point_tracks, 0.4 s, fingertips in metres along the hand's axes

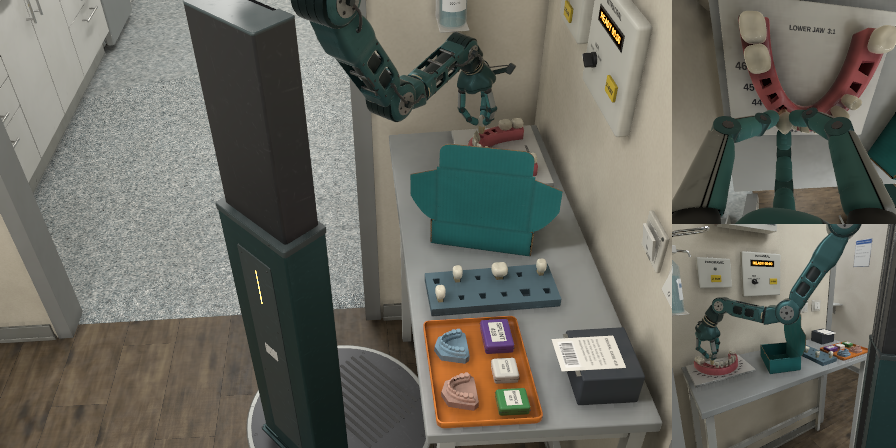R 384 -279 1925, 23 80 56, -44 60 -67, 15, tips 0 -15 152, 14 8 152, -14 8 152. Base. Camera 1135, -7 -77 -63
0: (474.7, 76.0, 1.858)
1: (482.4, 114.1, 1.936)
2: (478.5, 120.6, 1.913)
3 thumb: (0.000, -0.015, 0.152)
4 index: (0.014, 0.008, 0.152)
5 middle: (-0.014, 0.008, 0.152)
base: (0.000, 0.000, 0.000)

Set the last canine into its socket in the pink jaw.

0: (474.4, 81.5, 1.868)
1: (481.3, 120.5, 1.941)
2: (479.0, 124.4, 1.928)
3 thumb: (0.000, -0.001, 0.145)
4 index: (-0.007, -0.001, 0.140)
5 middle: (0.007, -0.003, 0.139)
